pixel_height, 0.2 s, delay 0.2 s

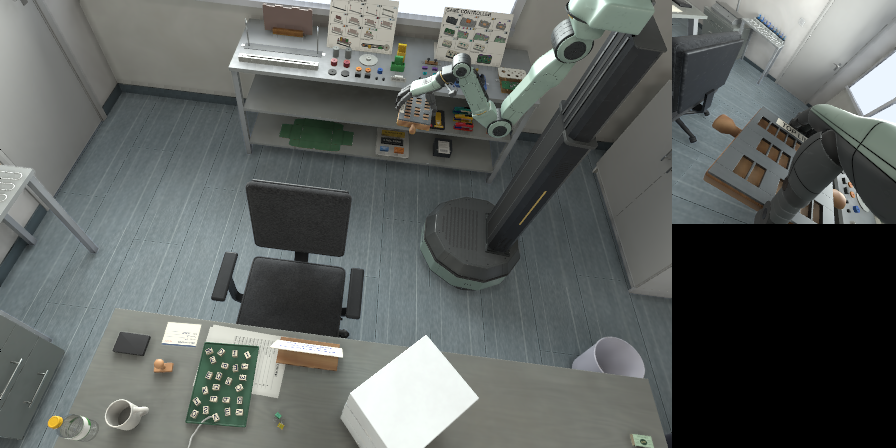R 399 1166 1353, 0 100 0, -98 0 21, 115, tips 20 -20 144, 27 133 145, 5 131 148, -16 132 143. Base. Camera 1500, 4 84 55, 100 -5 0

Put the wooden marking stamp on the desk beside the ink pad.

R415109337500500500500t496521504i499481505m502484502r500493502 B535500502
